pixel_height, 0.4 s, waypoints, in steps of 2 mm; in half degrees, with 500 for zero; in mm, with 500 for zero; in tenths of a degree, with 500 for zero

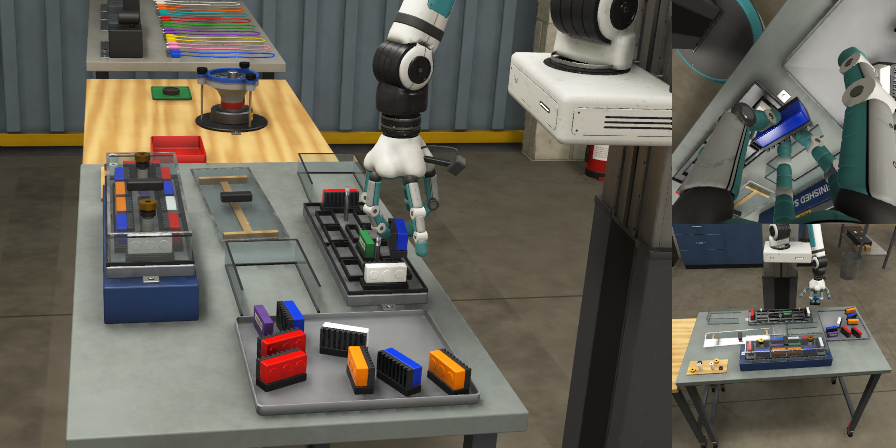R 123 595 1605, 3 100 -1, -100 3 -3, 24, tips 0 -20 146, 90 -29 145, 11 17 146, -12 17 146, -98 -32 141. Base. Camera 1583, 2 35 94, 100 -5 0

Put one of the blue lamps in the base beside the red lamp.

R380205498503574496485t500517490i500500500m495486492r505487493l498499498 B500500500
